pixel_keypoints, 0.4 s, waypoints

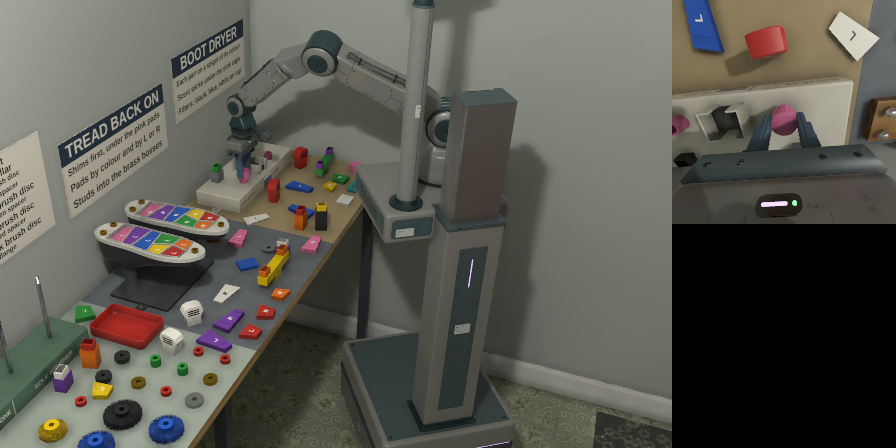R -289 -165 2335, -4 85 53, -37 48 -80, 35. Base. Camera 1174, 3 -85 -52

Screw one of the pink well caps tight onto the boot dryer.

R406370501413415502402428499 B500500500
